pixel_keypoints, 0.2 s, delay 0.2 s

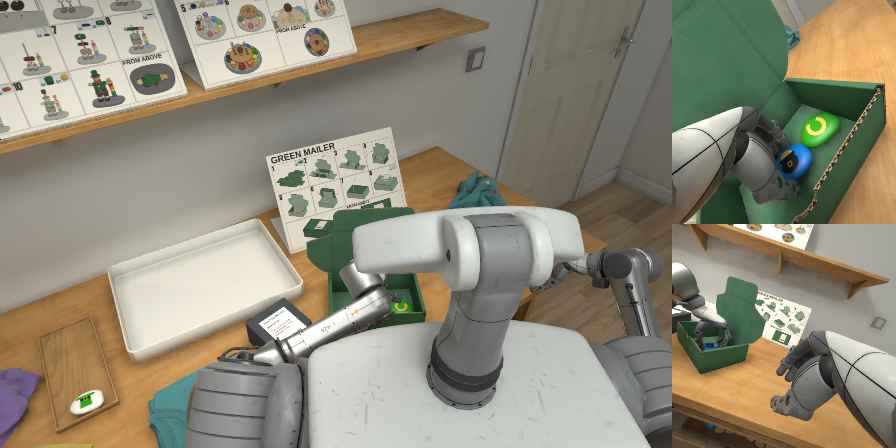R 457 130 1119, -44 63 64, -46 -77 43, 30, tips 15 27 134, 25 74 135, 6 73 135, -11 74 132. L 98 212 1235, -3 77 64, -33 60 -73, 47, tips 13 -16 134, 26 -79 136, 7 -79 135, -12 -72 130. Base. Camera 1780, -2 -78 -62

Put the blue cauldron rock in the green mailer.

R727536500695591501684569498t500500500i500500500m500500500 L540573502532636500540605504t500502500i500498500m500498500r500498500
